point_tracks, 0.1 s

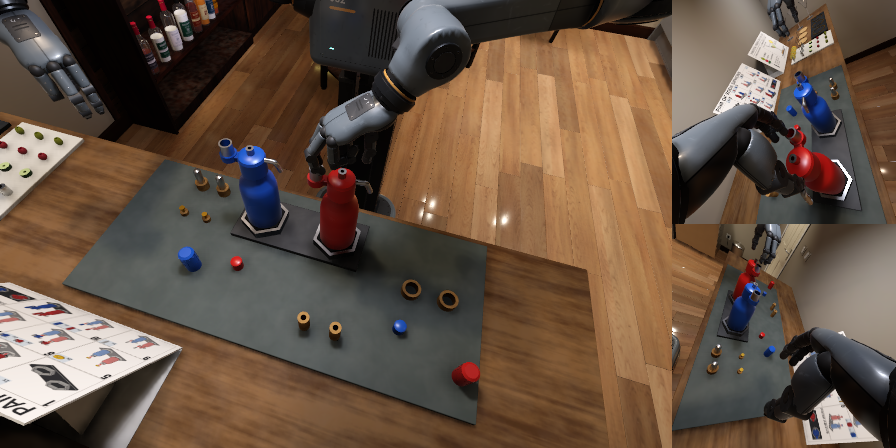R -460 -230 607, -4 56 83, 68 62 -39, 68, tips 17 4 123, 27 89 125, 6 89 124, -13 40 67. L 12 -110 574, -3 55 83, 98 -17 14, 66, tips 17 -5 124, 27 -88 125, 6 -88 125, -13 -40 66. Base. Camera 704, 4 -55 -83
0: (33.6, 26.6, 0.507)
1: (71.2, 84.4, 0.624)
2: (90.1, 107.7, 0.590)
3: (0.017, 0.004, 0.123)
4: (0.027, 0.089, 0.125)
5: (0.006, 0.089, 0.124)
6: (-0.013, 0.040, 0.067)
10: (346.1, 98.6, 0.474)
11: (366.6, 155.4, 0.581)
12: (317.5, 162.5, 0.568)
13: (0.017, -0.005, 0.124)
14: (0.027, -0.088, 0.125)
15: (0.006, -0.088, 0.125)
16: (-0.013, -0.040, 0.066)
base: (0.000, 0.000, 0.000)

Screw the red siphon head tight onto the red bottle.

0: (33.4, 26.9, 0.508)
1: (71.1, 84.7, 0.624)
2: (89.9, 107.9, 0.590)
3: (0.017, 0.005, 0.123)
10: (345.7, 98.5, 0.475)
11: (361.6, 149.1, 0.589)
12: (320.0, 169.1, 0.560)
14: (0.027, -0.089, 0.125)
16: (-0.013, -0.041, 0.066)
